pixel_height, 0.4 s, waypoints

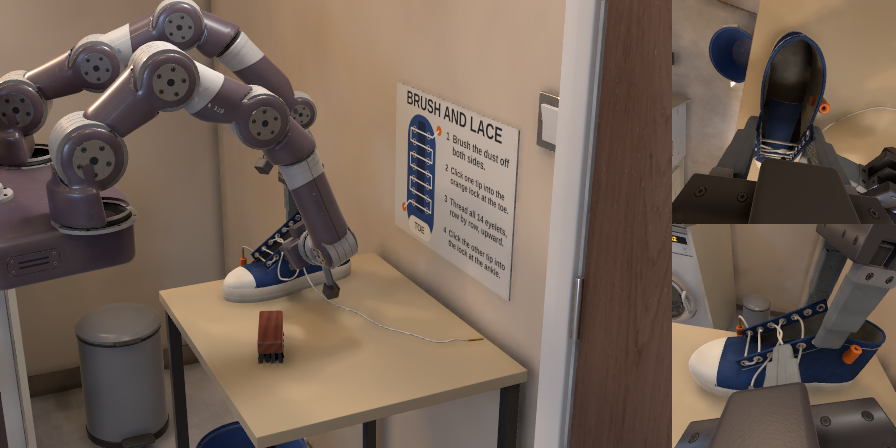R -90 680 1721, -37 34 86, 81 -35 48, 0. L -76 651 1783, 0 100 0, 51 0 -86, 57. Base. Camera 782, 0 35 94, 100 1 0

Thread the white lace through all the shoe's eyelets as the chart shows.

R292247104499500500500 L300220131500500500490 B500501500
